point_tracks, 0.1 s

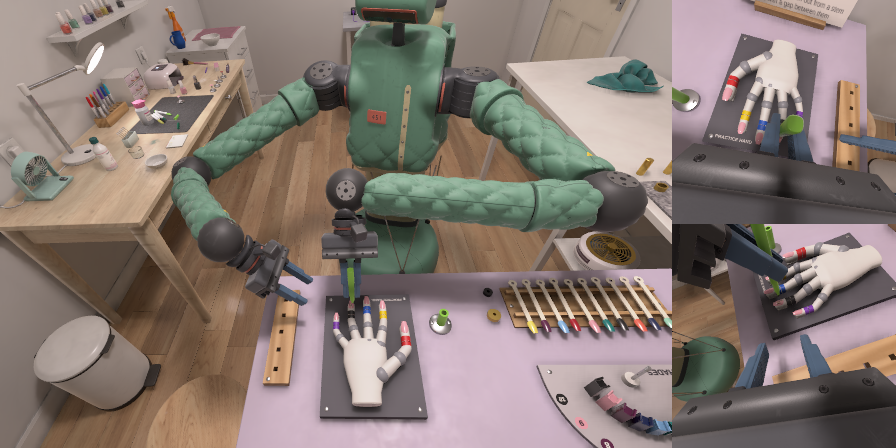R -72 146 716, 74 55 38, -16 70 -69, 45. L 32 139 670, 4 99 11, -100 4 6, 12. Base. Camera 675, -7 -70 -71
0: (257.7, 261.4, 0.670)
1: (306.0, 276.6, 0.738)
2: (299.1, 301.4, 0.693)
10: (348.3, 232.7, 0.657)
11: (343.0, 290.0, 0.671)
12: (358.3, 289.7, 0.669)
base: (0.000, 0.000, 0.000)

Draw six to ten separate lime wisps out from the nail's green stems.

0: (257.7, 261.3, 0.670)
1: (306.1, 276.5, 0.738)
2: (299.2, 301.3, 0.693)
10: (347.9, 234.9, 0.661)
11: (345.4, 291.8, 0.674)
12: (354.9, 291.6, 0.673)
